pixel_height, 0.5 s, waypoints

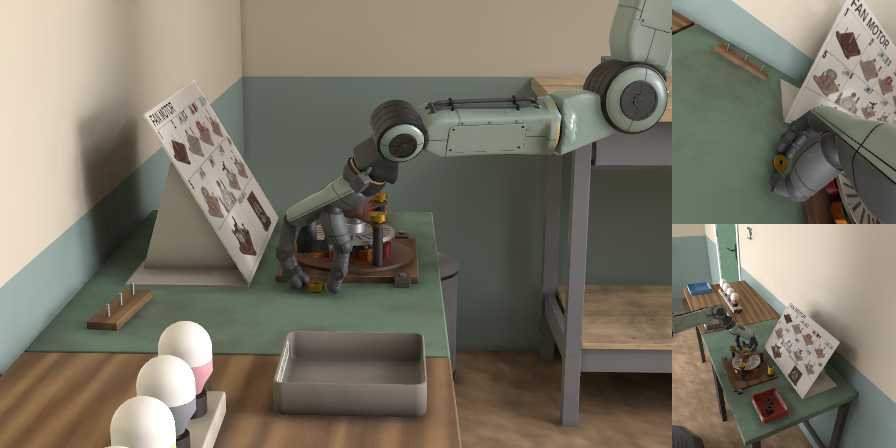R -33 491 1606, 0 100 0, -89 0 46, 38, tips 19 28 149, 31 84 150, 8 84 150, -14 48 80. Base. Camera 511, 0 25 97, 100 1 0

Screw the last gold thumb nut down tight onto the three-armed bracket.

R315278020500500500486t500507500i500492500m500492500r500500500
